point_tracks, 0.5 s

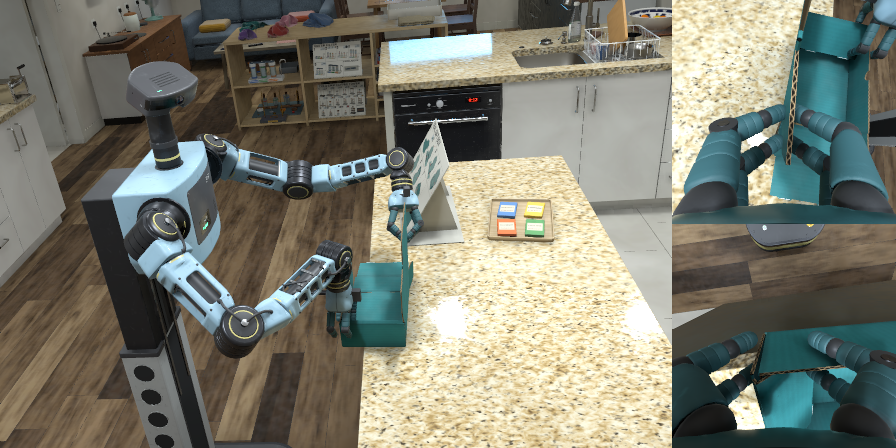R 21 265 1676, 12 85 51, 19 -52 83, 45, tips 19 -32 118, 19 30 118, -19 31 118, -19 -31 118. L 192 40 1814, 6 98 -21, -100 5 -3, 0, tips 19 9 127, 19 -4 124, -19 -6 126, -19 6 126. Base. Camera 1969, -10 -88 -46
0: (338.0, 289.4, 1.615)
1: (341.1, 336.1, 1.649)
2: (345.6, 319.4, 1.703)
3: (0.019, -0.032, 0.118)
4: (0.019, 0.030, 0.118)
5: (-0.019, 0.031, 0.118)
6: (-0.019, -0.031, 0.118)
10: (401.8, 195.1, 1.839)
11: (401.5, 237.6, 1.814)
12: (408.8, 237.2, 1.814)
13: (0.019, 0.009, 0.127)
14: (0.019, -0.004, 0.124)
15: (-0.019, -0.006, 0.126)
16: (-0.019, 0.006, 0.126)
base: (0.000, 0.000, 0.000)

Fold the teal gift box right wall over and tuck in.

0: (338.9, 293.7, 1.624)
1: (341.4, 339.9, 1.655)
2: (345.1, 327.7, 1.700)
3: (0.019, -0.025, 0.114)
4: (0.019, 0.022, 0.113)
5: (-0.019, 0.021, 0.113)
6: (-0.019, -0.020, 0.113)
10: (401.8, 195.2, 1.840)
11: (401.6, 237.7, 1.814)
12: (408.9, 237.4, 1.814)
13: (0.019, -0.006, 0.119)
14: (0.019, 0.018, 0.108)
15: (-0.018, 0.020, 0.107)
16: (-0.019, -0.020, 0.107)
